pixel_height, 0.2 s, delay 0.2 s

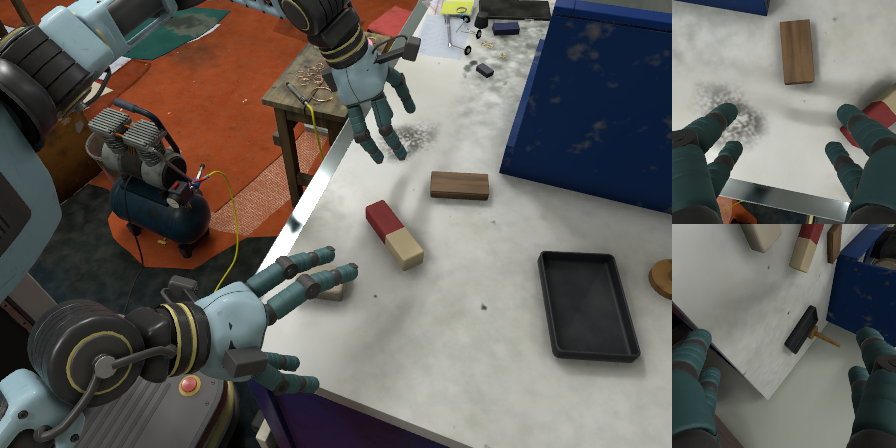R -49 479 256, 71 58 40, 34 -78 53, 112, tips 19 -66 131, 19 66 131, -19 66 131, -19 -66 131. L 53 515 584, 44 90 -7, -21 3 -98, 80, tips 19 50 133, 19 -45 133, -19 -45 133, -19 46 133. Camera 611, -4 78 62, 100 6 0

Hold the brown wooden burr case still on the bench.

R382311139543522448500t500500500i500500500m500500500r500500500 L435140095492490471518t500507499i500488498m500488498r500512498
